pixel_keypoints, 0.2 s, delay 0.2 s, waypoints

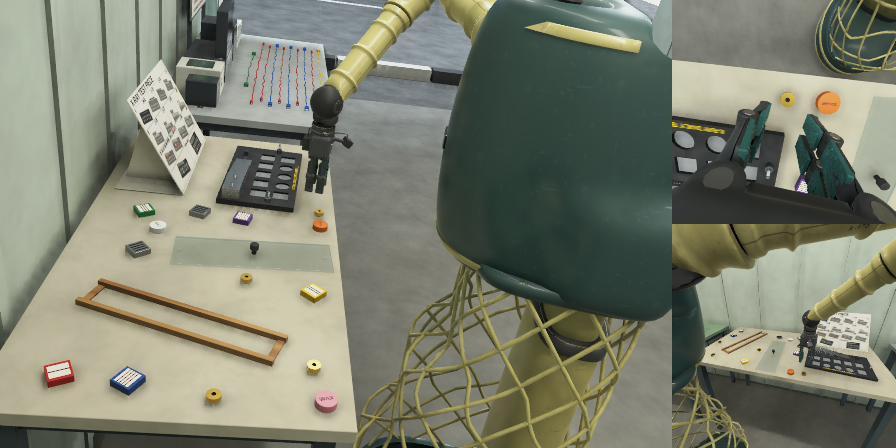R -55 -116 1718, -14 87 48, -13 46 -88, 45. Base. Camera 835, 13 -87 -48

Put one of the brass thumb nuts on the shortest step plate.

R491391505486443505484458505 B500500500
